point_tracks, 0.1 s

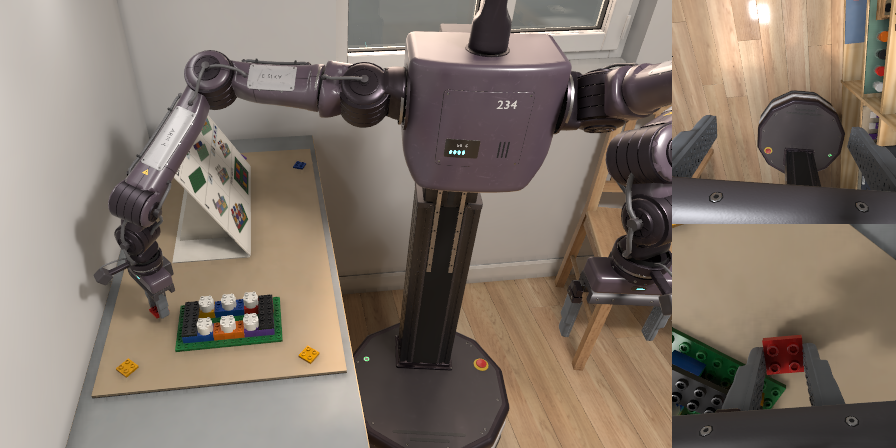R -386 181 1196, 0 78 62, -69 -45 56, 31. L 397 153 802, 0 78 62, -100 -4 4, 110. Base. Camera 1730, 0 -78 -62
0: (146.3, 265.4, 1.121)
1: (163.9, 312.1, 1.182)
2: (152.0, 299.7, 1.210)
10: (634.5, 267.6, 0.727)
11: (561.3, 325.6, 0.805)
12: (652.0, 329.6, 0.799)
base: (0.000, 0.000, 0.000)

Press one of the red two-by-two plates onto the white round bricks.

0: (143.9, 254.2, 1.103)
1: (158.2, 298.5, 1.172)
2: (153.5, 293.4, 1.184)
10: (634.8, 267.2, 0.728)
11: (561.6, 325.2, 0.805)
12: (652.2, 329.3, 0.800)
